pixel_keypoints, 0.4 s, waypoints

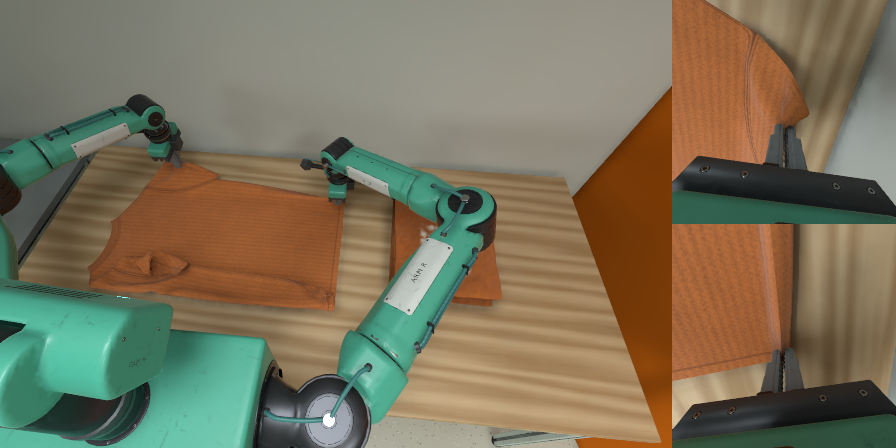R 7 -74 1070, 0 47 88, 8 -88 47, 4. L -489 -190 1097, 0 47 88, 9 -88 47, 4. Base. Camera 884, 1 -56 -83

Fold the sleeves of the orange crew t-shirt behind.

R501433478501467487502460482 L315371452335405458334411463 B500500500
